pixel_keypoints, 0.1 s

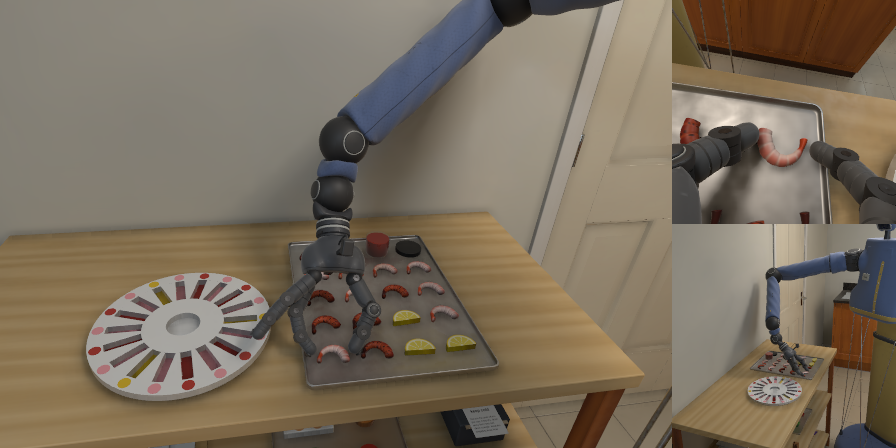R -3 193 736, 1 95 -32, -97 -7 -23, 93, tips 0 -35 176, 15 125 156, -15 37 179. Base. Camera 567, 3 -87 -49

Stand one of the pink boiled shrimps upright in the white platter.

R497570501529677501465677502t500500500i500500500m500500500
